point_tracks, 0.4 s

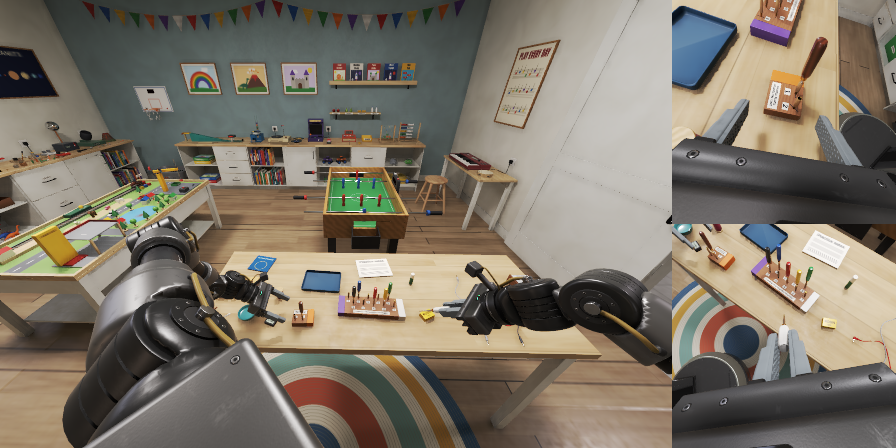R 281 216 566, -35 37 86, 70 -51 50, 13. L -193 313 830, 79 52 34, 2 53 -85, 84. Camera 770, 0 -85 -53
0: (490.9, 305.7, 0.463)
1: (443.1, 313.0, 0.558)
2: (448.9, 303.9, 0.575)
10: (253.6, 294.2, 0.790)
11: (280.4, 320.1, 0.786)
12: (285.4, 296.1, 0.875)

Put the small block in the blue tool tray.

0: (524.7, 297.6, 0.439)
1: (478.1, 313.2, 0.533)
2: (482.2, 308.1, 0.542)
10: (253.7, 294.2, 0.790)
11: (280.5, 320.1, 0.786)
12: (285.6, 296.1, 0.875)
